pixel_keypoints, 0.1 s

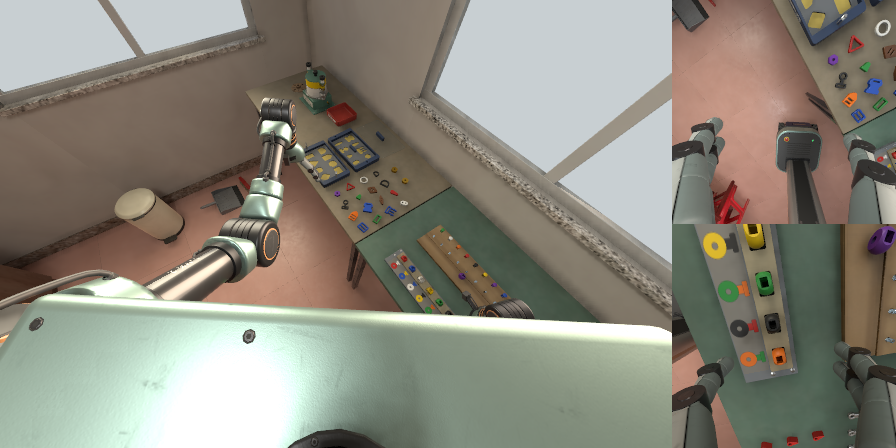R 416 320 724, 8 45 89, 90 -41 14, 110, tips 0 -65 146, 12 62 147, -12 63 147. L -137 -156 751, 0 47 88, 100 5 -2, 126, tips 0 75 145, 12 -74 147, -12 -74 147. Base. Camera 853, 0 -47 -88

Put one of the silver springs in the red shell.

R641624524609641523638619518t500507499i500489499m500489499 L452389500480430500437428500 B500500500
